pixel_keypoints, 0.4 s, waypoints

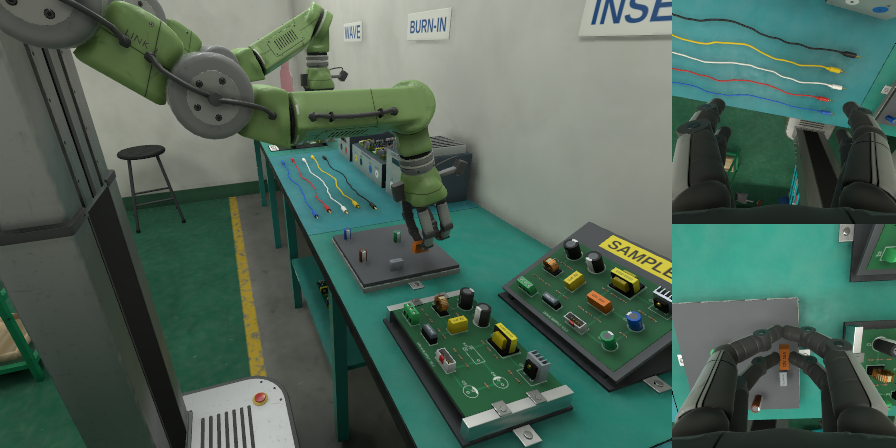R 181 27 718, 26 83 49, 28 42 -87, 0, tips 19 -7 143, 18 4 142, -18 12 146, -18 -12 146. L -46 -287 1057, 2 90 44, 46 39 -80, 126, tips 18 74 147, 18 -74 147, -18 -74 147, -18 74 147. Base. Camera 1227, -3 -90 -44

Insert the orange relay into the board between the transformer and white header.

R591438404602527402604538391t500496501i500504502m500495497r500506497 L481282500 B500500500
